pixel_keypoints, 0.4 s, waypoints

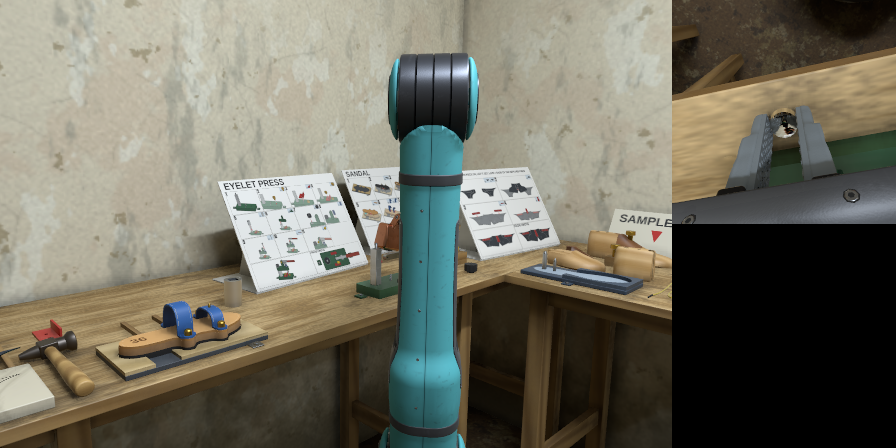R 219 142 1319, 0 99 17, -74 11 -67, 21. Camera 386, 0 -99 -17

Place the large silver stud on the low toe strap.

R589498497591569492586571502
